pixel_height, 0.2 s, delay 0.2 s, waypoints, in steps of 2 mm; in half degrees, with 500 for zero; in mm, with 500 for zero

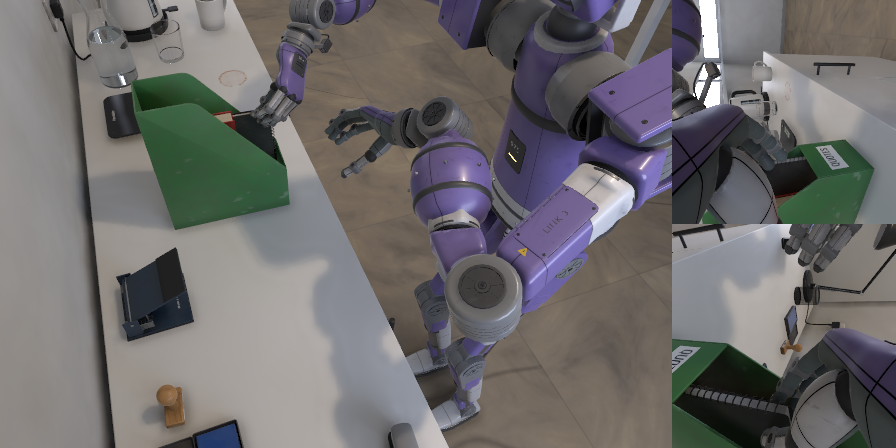R -137 680 843, -71 67 -21, 32 5 -95, 19, tips 17 29 125, 23 63 126, 5 62 125, -12 61 121. L 21 679 730, -76 64 -13, 16 0 -99, 76, tips 15 -1 124, 21 -92 125, 4 -93 126, -13 -92 122. Camera 1784, 1 77 64, 100 -1 0

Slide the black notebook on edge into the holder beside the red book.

R282098567500500500540t498481500i498521500m499522500r500523500 L342154552500501500501t500500500i500500500m500500500r500500500
